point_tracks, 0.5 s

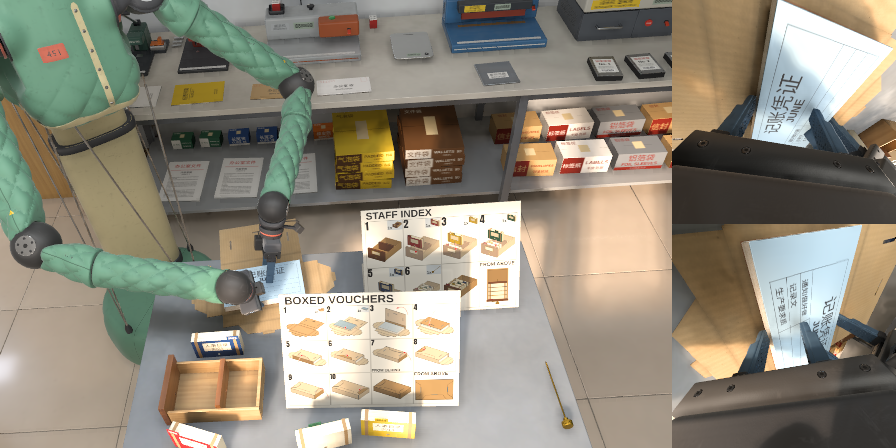R -222 203 1693, 16 22 96, -29 -92 26, 44. L -199 137 1753, -12 88 45, 22 47 -86, 75. Base. Camera 1372, -5 -70 -72
0: (243.3, 290.5, 1.577)
1: (259.2, 305.9, 1.685)
2: (253.3, 284.4, 1.701)
10: (269.9, 233.9, 1.699)
11: (268.9, 278.9, 1.712)
12: (264.8, 261.5, 1.794)
base: (0.000, 0.000, 0.000)

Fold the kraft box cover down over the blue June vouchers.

0: (243.0, 291.9, 1.569)
1: (259.1, 306.7, 1.677)
2: (253.2, 285.4, 1.693)
10: (269.7, 230.4, 1.701)
11: (268.5, 275.3, 1.713)
12: (264.6, 258.6, 1.794)
